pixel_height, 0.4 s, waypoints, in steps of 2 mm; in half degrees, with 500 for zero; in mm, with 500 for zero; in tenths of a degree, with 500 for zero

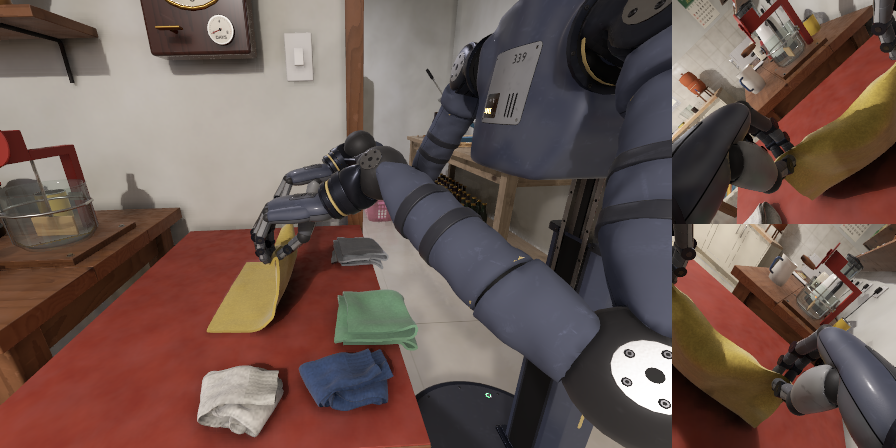R -108 222 659, -36 93 -9, -90 -37 -23, 1, tips 17 43 122, 22 60 126, 4 59 126, -12 53 122, -28 55 109. L -104 223 468, -37 92 8, 90 38 -19, 2, tips 17 -43 121, 21 -59 125, 4 -60 125, -12 -54 121, -28 -56 110. Base. Camera 1161, -1 35 94, 100 3 0

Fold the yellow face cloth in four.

R301223458500500500499t500514494i499487495m500493497r500500500l500500500 L292263458500500500498t500488495i500510496m500504498r500499500l500500500 B500500500
